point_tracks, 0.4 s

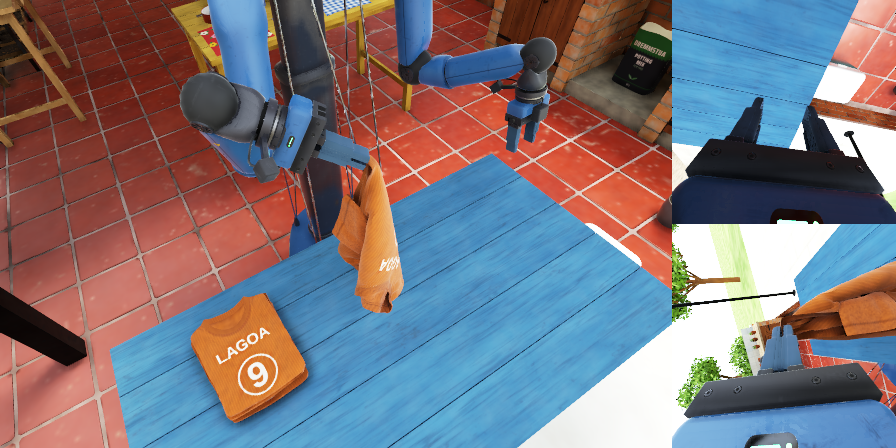R 35 -101 577, 92 27 29, -40 68 62, 3. L 488 -217 1007, 16 72 68, 84 -46 28, 56. Base. Camera 1676, -7 -61 -79
0: (282.3, 128.6, 0.541)
1: (361.5, 150.2, 0.570)
2: (354.9, 162.0, 0.584)
10: (528.0, 98.0, 0.925)
11: (529.7, 135.0, 1.017)
12: (509.5, 146.4, 0.996)
base: (0.000, 0.000, 0.000)

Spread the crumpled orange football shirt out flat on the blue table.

0: (283.4, 130.3, 0.544)
1: (361.6, 152.5, 0.574)
2: (355.6, 163.0, 0.587)
